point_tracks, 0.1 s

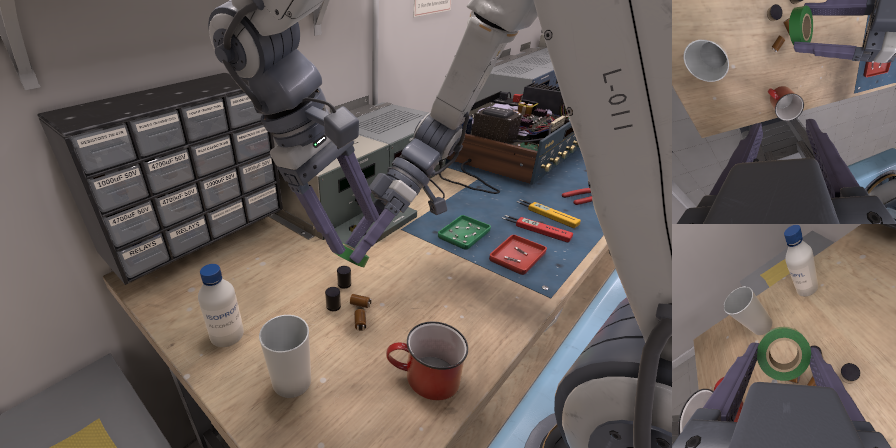R 29 45 705, -59 81 1, -18 -14 97, 60. L 21 4 515, 40 75 53, 68 -63 38, 53. Camera 1359, -5 -84 -53
0: (393.9, 192.9, 0.705)
1: (357.7, 254.6, 0.667)
2: (347.4, 245.1, 0.744)
10: (310.7, 144.8, 0.451)
11: (370.8, 208.3, 0.529)
12: (331.9, 245.4, 0.501)

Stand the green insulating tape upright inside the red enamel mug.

0: (419.7, 199.2, 0.682)
1: (379.1, 253.9, 0.629)
2: (363.4, 249.3, 0.696)
10: (322.0, 147.7, 0.489)
11: (382.3, 201.9, 0.564)
12: (347.8, 238.9, 0.540)
